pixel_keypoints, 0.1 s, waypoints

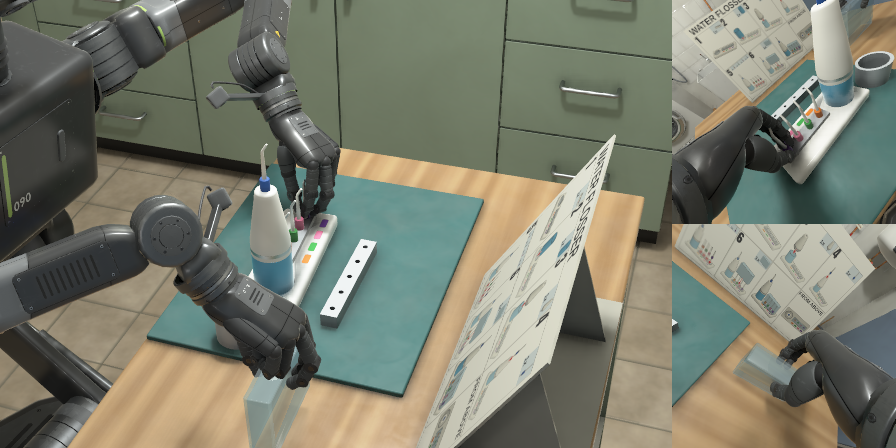R -67 168 1199, 4 80 59, 96 13 -25, 28, tips 16 24 124, 24 67 126, 7 67 125, -10 43 56, -22 42 51. L -48 -26 1544, -1 91 42, -74 -29 61, 5, tips 15 -37 125, 24 -56 125, 7 -58 126, -10 -40 63, -21 -40 56. Base. Camera 954, -4 -80 -60

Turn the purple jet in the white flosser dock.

R433599499428715498455721501t501515496i499494498m499493497r500499500l500500500 L466358500462470499472475501t501487496i499505498m500507497r500500498l501500498 B500501499
